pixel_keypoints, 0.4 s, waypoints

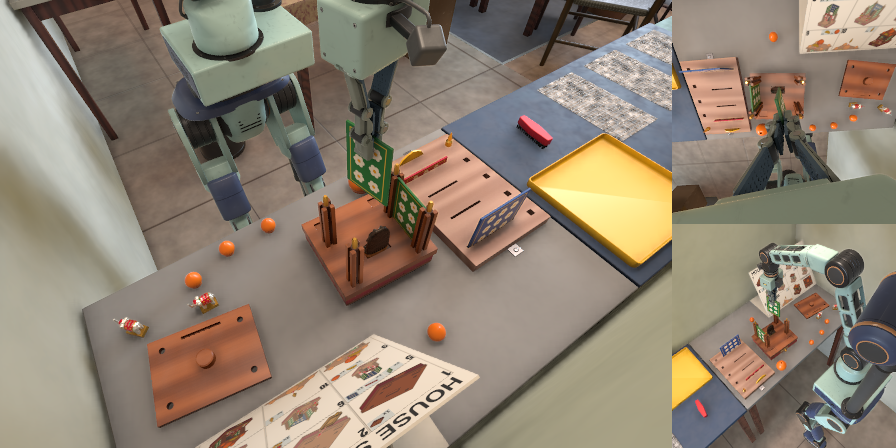R 42 -108 481, 4 58 82, -73 58 -38, 3. Base. Camera 629, -4 -58 -81

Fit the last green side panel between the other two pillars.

R497298525506411516494419524
